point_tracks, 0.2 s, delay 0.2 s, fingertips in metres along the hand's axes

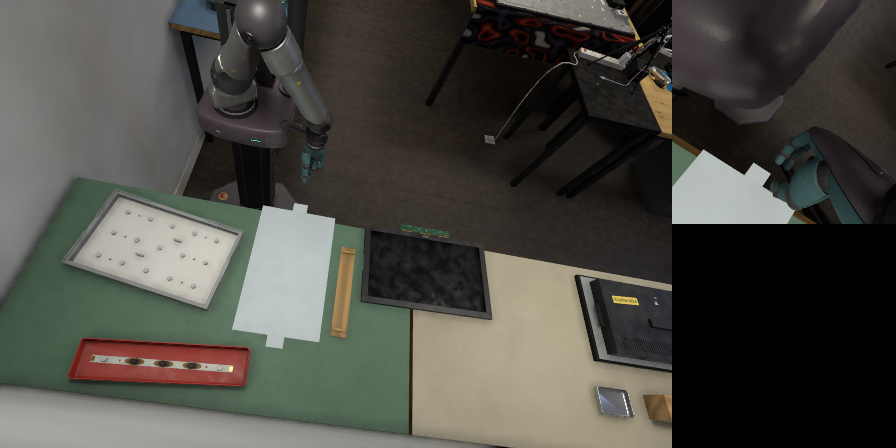R -105 -158 1165, -20 91 37, -2 -38 93, 21, tips 15 29 125, 24 64 125, 6 65 126, -10 40 66, -22 39 59. Base. Camera 1922, 16 -46 -87
0: (310.2, 141.6, 1.121)
1: (303.6, 178.2, 1.146)
2: (304.4, 175.2, 1.184)
3 thumb: (0.015, 0.029, 0.125)
4 index: (0.024, 0.064, 0.125)
5 middle: (0.006, 0.065, 0.126)
6 ring: (-0.010, 0.040, 0.066)
7 little: (-0.022, 0.039, 0.059)
base: (0.000, 0.000, 0.000)

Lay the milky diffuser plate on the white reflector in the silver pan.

0: (307.7, 151.2, 1.148)
1: (302.2, 187.1, 1.169)
2: (303.3, 184.3, 1.208)
3 thumb: (0.015, 0.028, 0.125)
4 index: (0.023, 0.064, 0.126)
6 ring: (-0.010, 0.040, 0.065)
7 little: (-0.021, 0.039, 0.060)
